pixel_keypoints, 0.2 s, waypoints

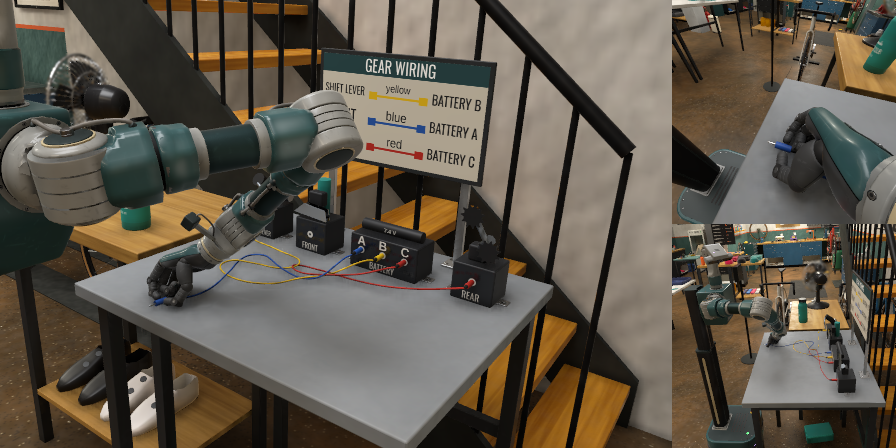R -336 156 1164, -34 94 -9, -79 -23 57, 6, tips 18 32 106, 18 62 108, 6 44 74, -10 40 66, -22 39 60. Base. Camera 545, 4 -94 -33

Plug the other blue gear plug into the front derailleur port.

R348534501331625500321617503t500500500i500500500m500500500l500500500 B500500500
